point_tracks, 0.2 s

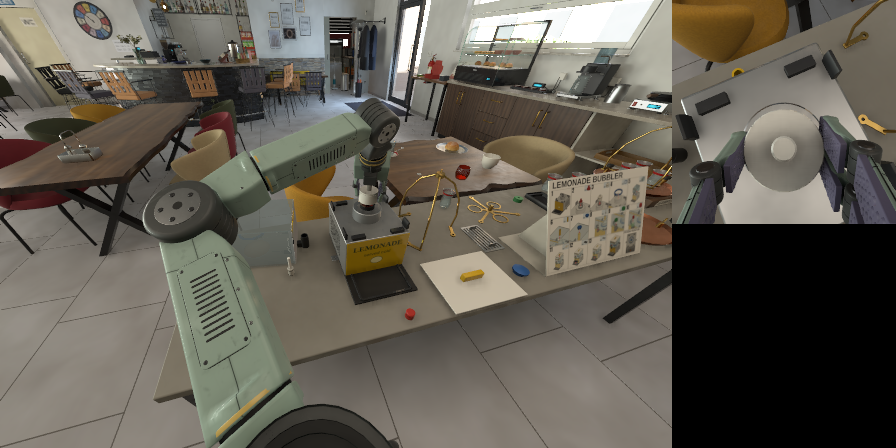R 97 -95 661, 7 42 91, 98 11 -13, 54. Base. Camera 580, 0 -78 -62
0: (370.7, 164.3, 0.552)
1: (355.4, 189.7, 0.666)
2: (380.5, 192.1, 0.656)
base: (0.000, 0.000, 0.000)

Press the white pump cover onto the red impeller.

0: (370.3, 168.7, 0.563)
1: (356.9, 192.9, 0.676)
2: (378.5, 195.0, 0.668)
